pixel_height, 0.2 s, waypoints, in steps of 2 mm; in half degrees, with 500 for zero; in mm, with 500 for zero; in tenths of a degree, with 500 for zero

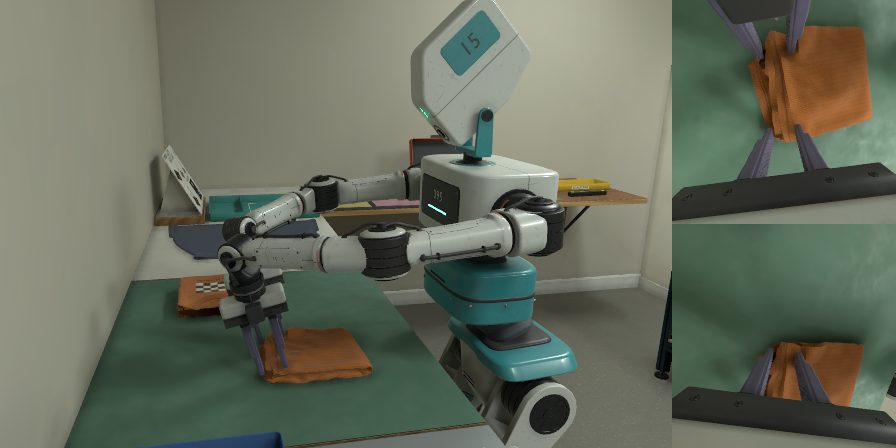R -148 579 1212, 25 97 0, 95 -24 17, 40. L -129 579 1069, 23 97 9, 96 -24 17, 39. Base. Camera 1416, 0 25 97, 100 -1 0

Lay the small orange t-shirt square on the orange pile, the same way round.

R268332420498501510514 L270362420499500510515
